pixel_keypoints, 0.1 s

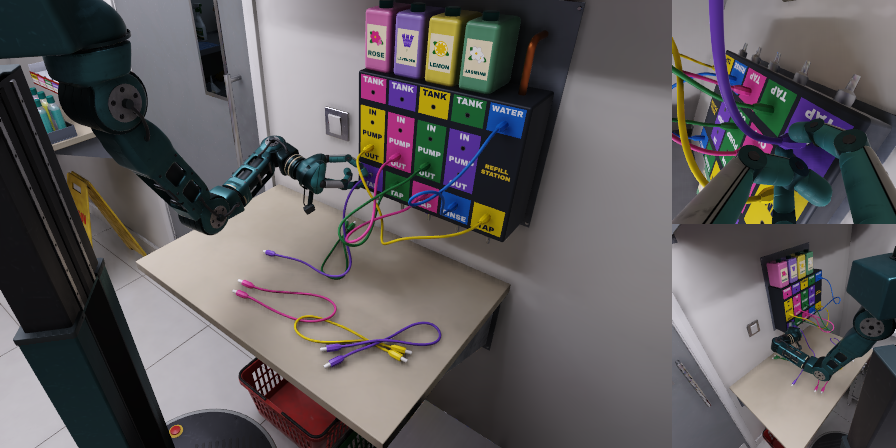R 64 -108 1164, 99 15 1, 9 -65 76, 23, tips 0 29 106, 12 7 151, -13 8 151. Base. Camera 1713, -2 -83 -56

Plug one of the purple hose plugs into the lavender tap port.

R478422503525437508526427498t500500499i478487485m522487485 B500500500
